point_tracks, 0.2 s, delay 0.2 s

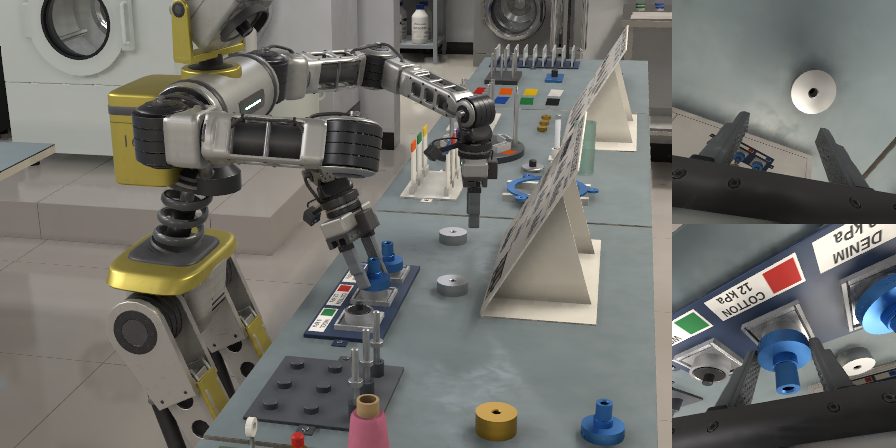R 62 90 1894, 38 92 10, 48 -29 83, 56. L 271 -18 2143, 2 95 33, 7 -33 94, 76. Base. Camera 1567, -2 -95 -32
0: (344.2, 211.5, 1.882)
1: (360.5, 281.9, 1.863)
2: (380.1, 267.7, 1.925)
10: (473.3, 155.1, 2.104)
11: (470.8, 206.1, 2.188)
12: (473.1, 221.6, 2.098)
base: (0.000, 0.000, 0.000)

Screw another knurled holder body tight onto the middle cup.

0: (344.2, 214.5, 1.884)
1: (361.4, 284.2, 1.867)
2: (379.3, 271.0, 1.925)
10: (473.3, 154.9, 2.103)
11: (470.9, 206.0, 2.188)
12: (473.1, 221.4, 2.097)
